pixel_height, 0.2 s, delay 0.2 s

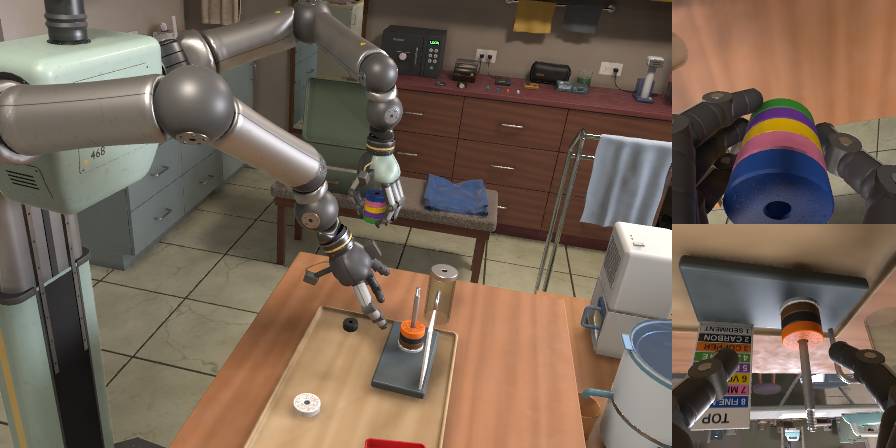R 120 638 948, 55 84 -2, 3 0 100, 63, tips 0 -41 145, 23 101 131, 0 39 146, -23 101 131. L 117 563 1199, 0 100 0, -87 0 49, 41, tips 0 28 145, 23 -23 146, 0 -30 147, -23 -21 145. Base. Camera 760, 3 44 90, 100 -6 0

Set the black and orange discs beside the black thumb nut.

R383310100500497495501t500500500i500503497m500500500r500503497 L369209196501500500485t500491498i500502499m500511498r500500500 B500500500
